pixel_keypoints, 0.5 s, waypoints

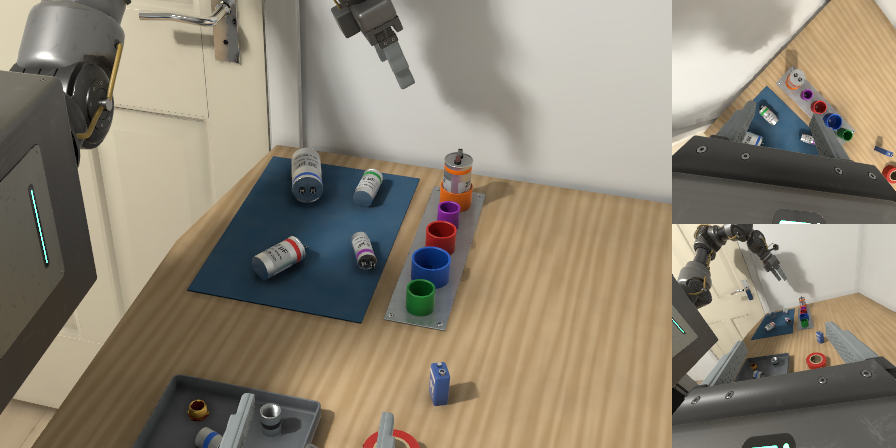R -18 168 855, 15 -52 84, 99 12 -10, 110. L 80 -218 1363, 39 68 62, 27 56 -79, 76. Camera 847, 0 -81 -58

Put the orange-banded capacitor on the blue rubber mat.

R452903500404774500553805500 L597296549634416554598369547
